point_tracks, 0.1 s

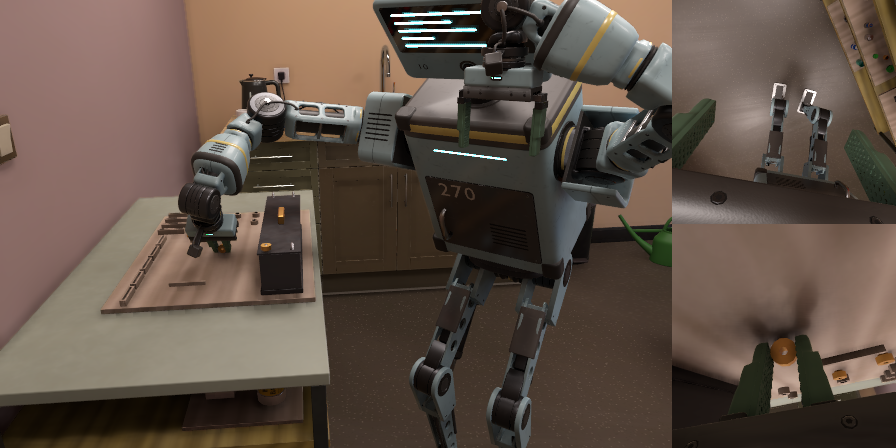R -283 57 1361, 5 51 86, -100 0 6, 20. L 265 -131 897, 3 94 34, -78 -20 60, 110. Base. Camera 546, -3 -94 -34
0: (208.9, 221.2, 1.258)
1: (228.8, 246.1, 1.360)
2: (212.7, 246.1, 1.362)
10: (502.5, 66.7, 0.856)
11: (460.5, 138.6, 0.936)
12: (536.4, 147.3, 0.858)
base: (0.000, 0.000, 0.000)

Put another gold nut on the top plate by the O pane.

0: (211.1, 208.6, 1.278)
1: (224.8, 244.0, 1.361)
2: (216.9, 244.0, 1.363)
10: (502.5, 66.4, 0.856)
11: (460.6, 138.4, 0.937)
12: (536.5, 147.0, 0.859)
